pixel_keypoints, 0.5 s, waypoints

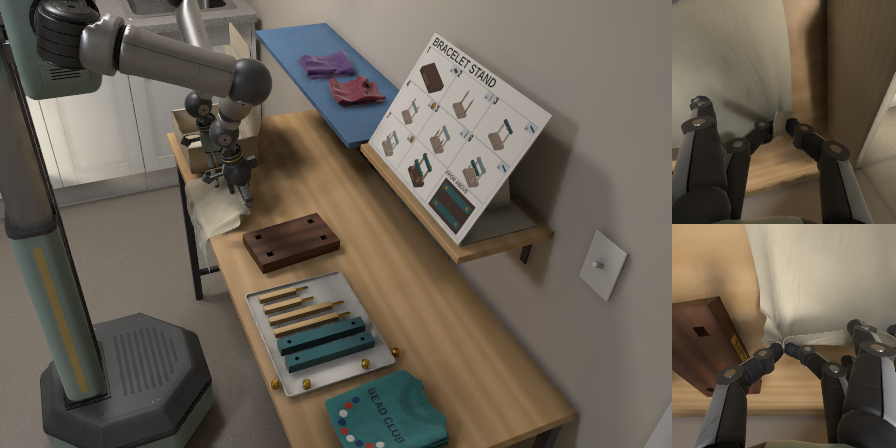R -251 -65 1759, 16 73 66, -41 -56 72, 0, tips 0 -10 144, 23 77 145, 0 8 146, -23 77 145. L -340 -187 1916, 20 63 75, -5 -76 65, 0, tips 0 10 146, 23 -86 142, 0 -8 148, -23 -86 142. Base. Camera 1113, 3 -79 -61

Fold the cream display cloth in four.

R418403506430455506428450506t500507497i500501500m500491496r500501500 L389358505407395506406402506t500480490i500497498m500528484r500497498 B500500500
